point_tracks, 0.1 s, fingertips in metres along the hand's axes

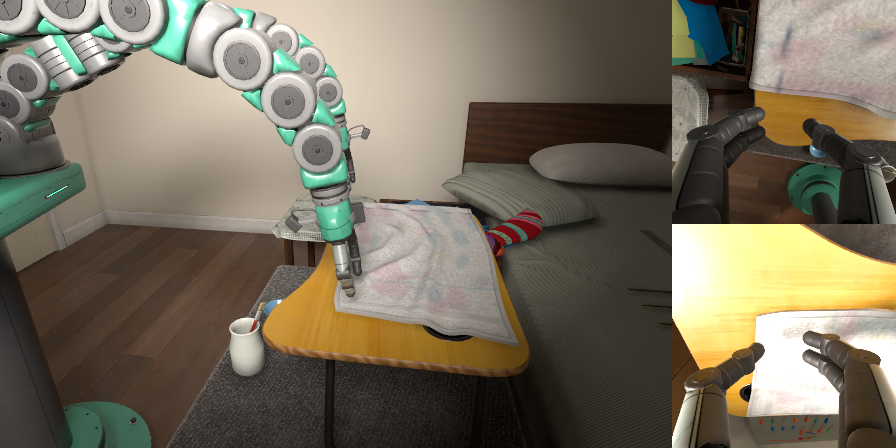R 24 92 723, 21 89 41, 6 -43 90, 42, tips 0 -30 145, 12 28 147, -12 28 147. L 32 -113 1122, 22 89 41, -6 43 -90, 41, tips 0 30 145, 12 -29 146, -12 -29 146. Camera 661, -1 -92 -38
0: (334.2, 213.8, 0.674)
1: (348.4, 286.7, 0.696)
2: (349.5, 267.2, 0.751)
3 thumb: (0.000, -0.030, 0.145)
4 index: (0.012, 0.028, 0.147)
5 middle: (-0.012, 0.028, 0.147)
10: (337.0, 137.0, 1.073)
11: (346.5, 184.6, 1.095)
12: (347.2, 176.9, 1.150)
13 thumb: (0.000, 0.030, 0.145)
14 index: (0.012, -0.029, 0.146)
15 middle: (-0.012, -0.029, 0.146)

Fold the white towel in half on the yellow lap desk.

0: (334.0, 225.7, 0.680)
1: (348.1, 297.7, 0.701)
2: (349.3, 277.5, 0.756)
3 thumb: (0.000, -0.031, 0.145)
4 index: (0.012, 0.029, 0.147)
5 middle: (-0.012, 0.029, 0.147)
10: (337.0, 136.9, 1.073)
11: (346.5, 184.6, 1.095)
12: (347.2, 176.8, 1.150)
13 thumb: (0.000, 0.030, 0.146)
14 index: (0.012, -0.029, 0.147)
15 middle: (-0.012, -0.029, 0.147)
